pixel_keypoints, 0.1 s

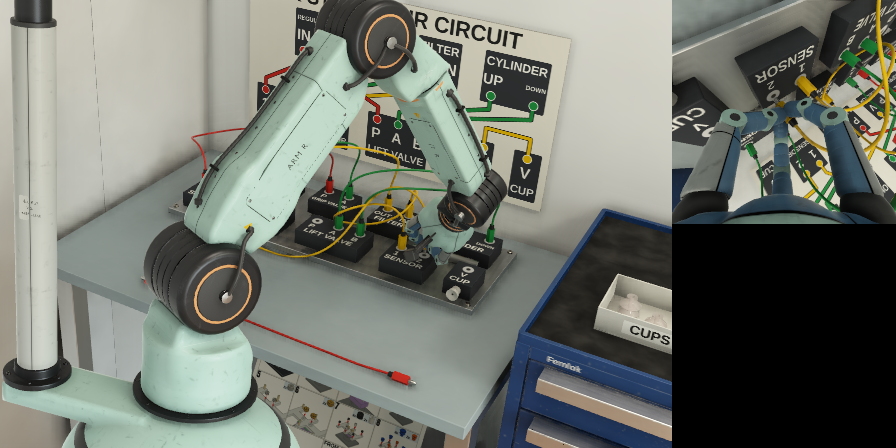R 163 29 1712, -20 29 94, -22 -94 24, 2, tips 0 -5 141, 11 2 143, -10 1 144. Base. Camera 934, 6 -87 -49

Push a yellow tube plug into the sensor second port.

R610499502592540501588515502t500511492i475490481m526491481 B500500500
